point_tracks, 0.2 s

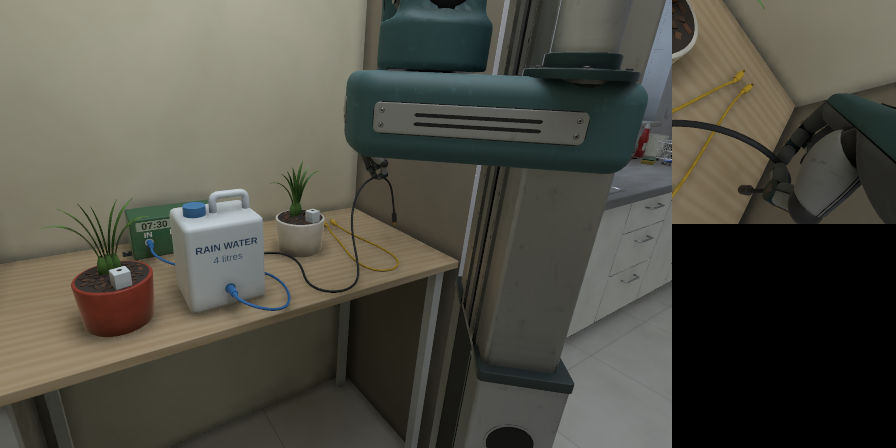R 120 -123 1095, 29 88 37, -43 -23 87, 0, tips 18 35 107, 19 50 108, 7 45 63. Base. Camera 466, 4 -93 -35
0: (367.1, 137.0, 1.050)
1: (380.2, 179.1, 1.086)
2: (376.4, 178.2, 1.104)
3: (0.018, 0.035, 0.107)
4: (0.019, 0.050, 0.108)
5: (0.007, 0.045, 0.063)
base: (0.000, 0.000, 0.000)

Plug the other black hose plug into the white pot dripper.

0: (367.1, 136.9, 1.050)
1: (380.2, 179.1, 1.086)
2: (376.3, 178.2, 1.104)
3: (0.018, 0.040, 0.105)
4: (0.020, 0.045, 0.105)
5: (0.006, 0.044, 0.063)
